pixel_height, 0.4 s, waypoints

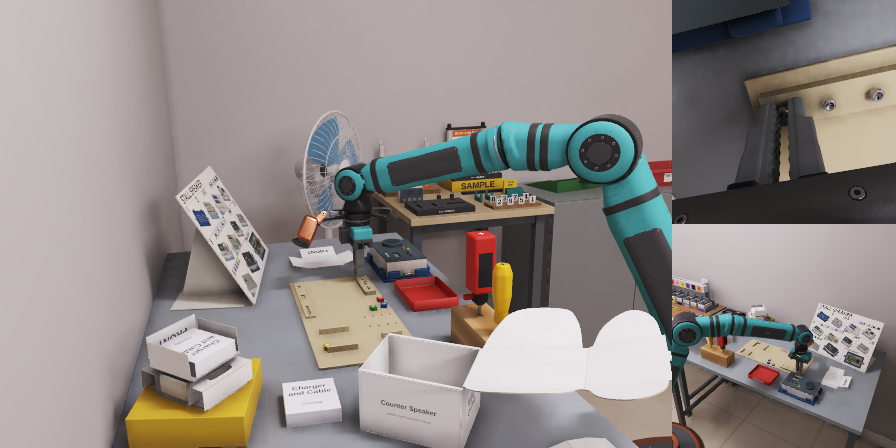R 39 486 1364, 0 100 0, 20 0 -98, 8. Camera 515, -1 26 97, 100 4 0

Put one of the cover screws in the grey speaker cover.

R362258059501499500492
